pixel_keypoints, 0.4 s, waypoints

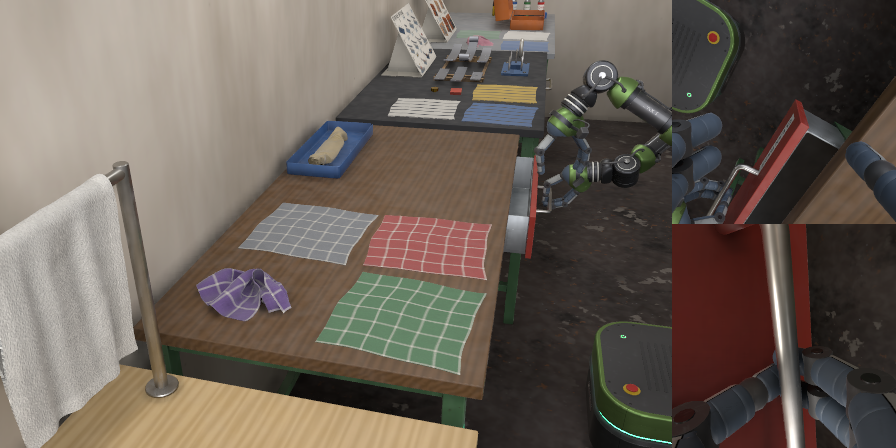R 634 -69 1967, -63 58 51, 72 69 11, 0, tips 0 -3 142, 12 2 145, -12 3 144. L 565 -143 1645, 3 90 44, -99 9 -12, 80, tips 0 49 145, 12 -48 146, -12 -48 146. Base. Camera 1585, -3 -89 -45

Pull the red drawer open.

R761429491725462492730469491t500515491i500480488m500485492 L727346499705416500739412499t500500500i500500500m500500500 B500500500
